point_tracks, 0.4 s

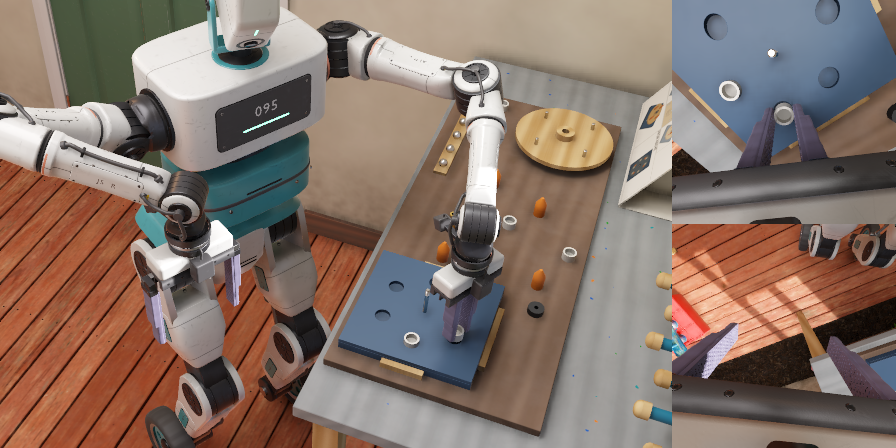R -229 150 1485, -4 73 68, 79 -40 47, 128. L 218 189 1633, -4 73 68, 77 -41 49, 27. Base. Camera 1312, 4 -73 -68
0: (190.5, 263.1, 1.403)
1: (156.1, 334.6, 1.450)
2: (233.7, 294.5, 1.520)
10: (464.9, 281.8, 1.551)
11: (464.6, 321.4, 1.644)
12: (446.4, 333.4, 1.621)
base: (0.000, 0.000, 0.000)

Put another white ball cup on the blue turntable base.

0: (190.3, 263.2, 1.403)
1: (155.9, 334.7, 1.450)
2: (233.5, 294.6, 1.519)
10: (463.6, 285.2, 1.558)
11: (461.6, 325.6, 1.649)
12: (446.9, 335.3, 1.630)
